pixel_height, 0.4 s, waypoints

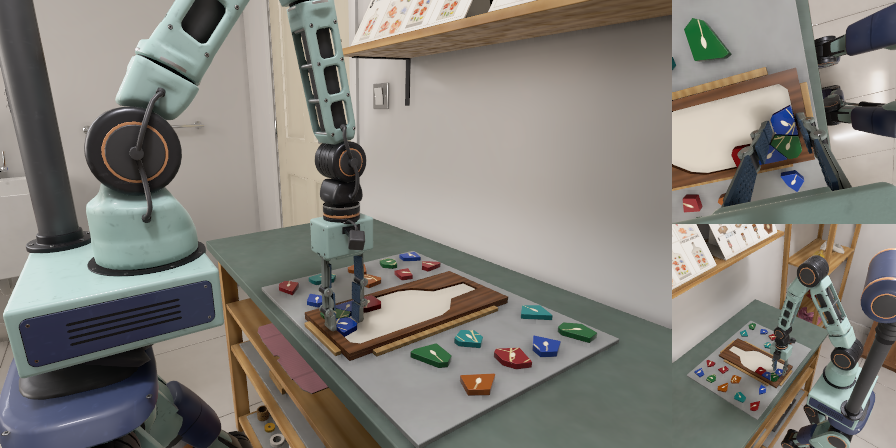R 5 369 695, 0 100 0, -86 0 -51, 45. Base. Camera 419, -1 27 96, 100 3 0

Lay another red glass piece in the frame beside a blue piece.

R337299069500476500508 B500500500
